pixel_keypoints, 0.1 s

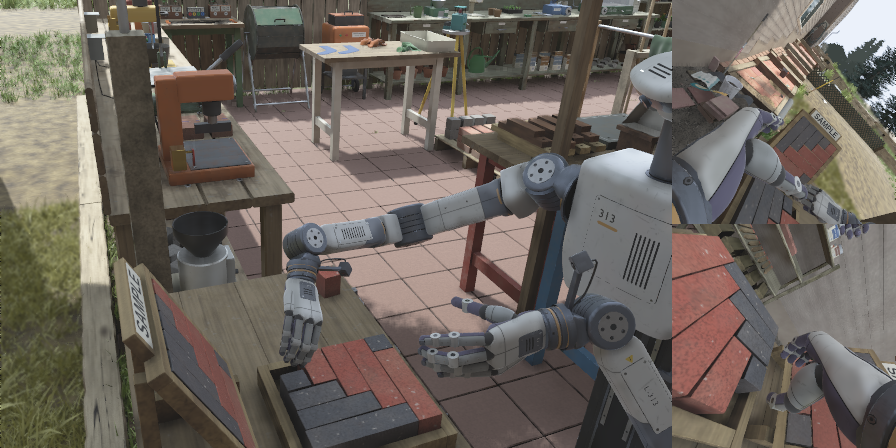R -81 250 1148, -35 93 11, 38 25 -89, 59, tips 15 10 124, 21 84 125, 4 83 125, -13 83 121, -27 86 110. L 158 144 857, -84 -12 52, 52 -40 75, 96, tips 15 12 123, 21 -106 124, 4 -106 125, -13 -107 122, -28 -104 102. Base. Camera 887, 4 -89 -45

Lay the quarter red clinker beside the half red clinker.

R479605500452675502465703498t500501500i500500500m500500500r500500500 L689672500 B499496496
